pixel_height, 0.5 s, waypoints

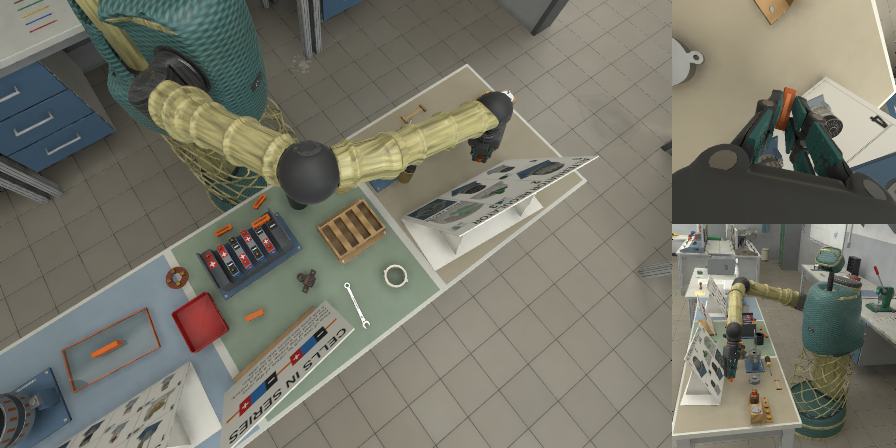R 446 857 500, 32 95 8, 89 -27 -38, 15. Base. Camera 960, 1 95 30, 100 -1 0

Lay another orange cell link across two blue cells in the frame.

R459174145484507495485 B500500500
